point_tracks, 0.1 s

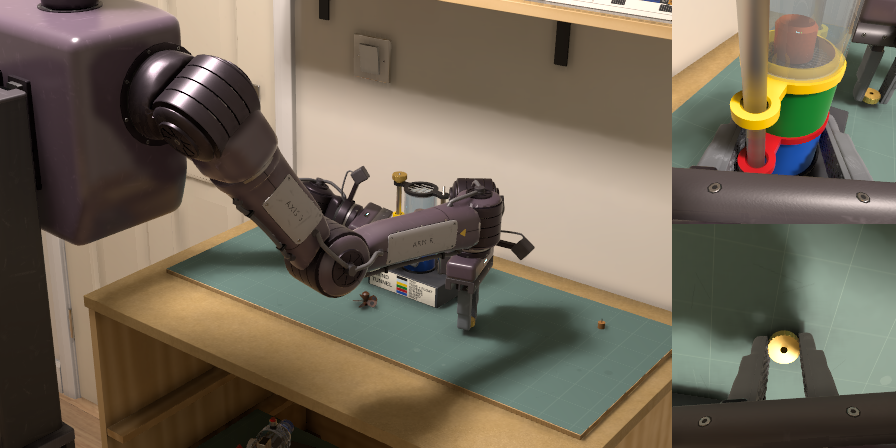R 214 153 1830, 0 91 40, -39 37 -84, 23. L 143 48 1954, 89 42 -17, -34 38 -86, 54. Base. Camera 910, 0 -92 -40
0: (470.0, 249.9, 1.781)
1: (470.1, 310.6, 1.848)
2: (462.2, 322.3, 1.812)
10: (355.0, 222.1, 1.974)
11: (410.7, 259.3, 1.922)
12: (422.5, 242.3, 1.986)
base: (0.000, 0.000, 0.000)

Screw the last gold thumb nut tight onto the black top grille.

0: (470.5, 238.0, 1.775)
1: (469.7, 300.3, 1.838)
2: (463.4, 309.7, 1.808)
10: (355.3, 222.4, 1.974)
11: (411.7, 258.5, 1.926)
12: (422.0, 243.8, 1.981)
